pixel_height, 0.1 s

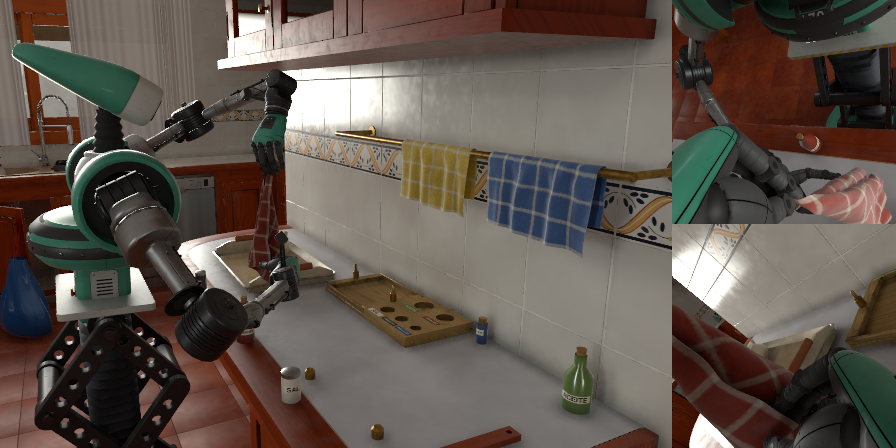R -182 441 1397, -71 14 69, 70 5 72, 12, tips 15 34 125, 21 61 126, 4 61 125, -13 61 122, -28 62 109. L -173 197 1424, 10 97 23, 40 -25 88, 0, tips 14 -49 122, 22 -52 126, 5 -51 127, -12 -47 122, -28 -49 109. Base. Camera 591, 0 23 97, 100 1 0

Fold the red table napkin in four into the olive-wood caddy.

R266263150500500500490t500506500i500494500m500495500r500495500l500494500 L268168394500500500501t506468480i497525488m500513492r500499500l500499500 B500500500
